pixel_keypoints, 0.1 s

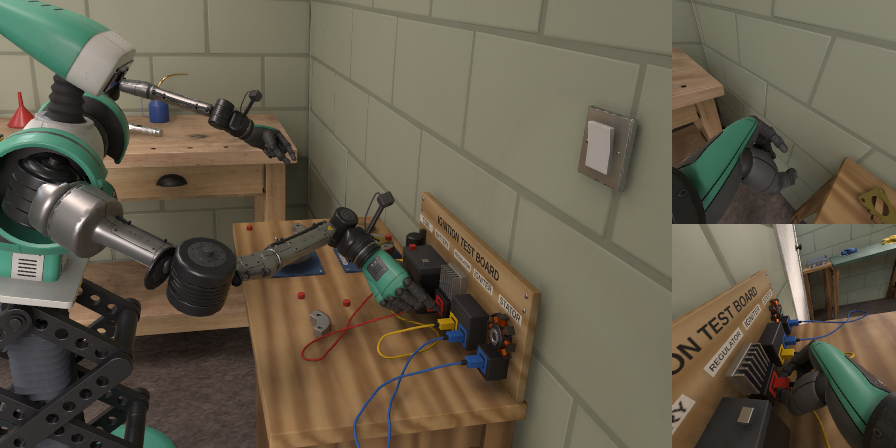R 176 144 1157, 77 57 29, 8 36 -93, 3, tips 11 35 123, 15 61 126, 7 45 63, -10 43 56, -22 42 50. L -128 -180 1720, 65 75 6, -31 33 -89, 15, tips 14 -26 124, 15 -68 125, 7 -43 74, -10 -41 66, -22 -39 60. Base. Camera 598, 3 -93 -36

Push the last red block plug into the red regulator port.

R547565502594613500597620505t507525490i506467484m500500500r500499500l501499501 L425352500451404498456399503t499500500i500500500m500500500r500500500l500500500 B500500500
